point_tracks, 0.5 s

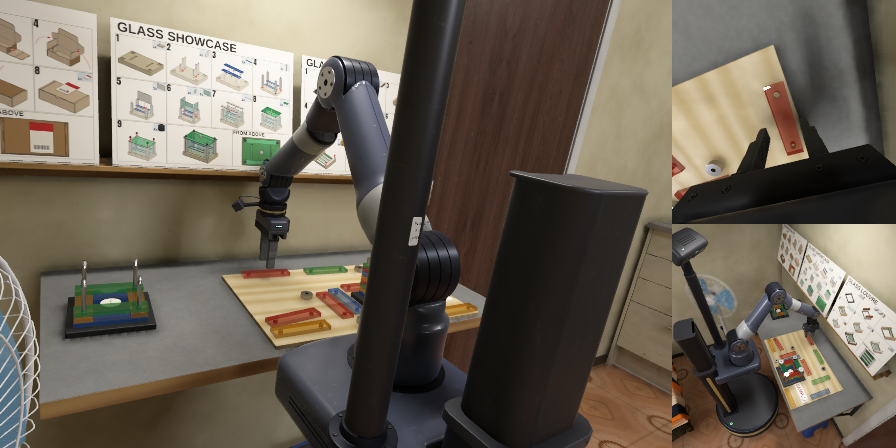R -177 92 1166, -14 96 26, -45 -29 84, 44. Base. Camera 463, 14 -96 -26
0: (270.9, 213.7, 1.135)
1: (270.1, 263.3, 1.139)
2: (262.1, 254.3, 1.193)
base: (0.000, 0.000, 0.000)

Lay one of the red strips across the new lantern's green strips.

0: (270.8, 216.5, 1.138)
1: (270.1, 266.0, 1.142)
2: (262.1, 256.8, 1.196)
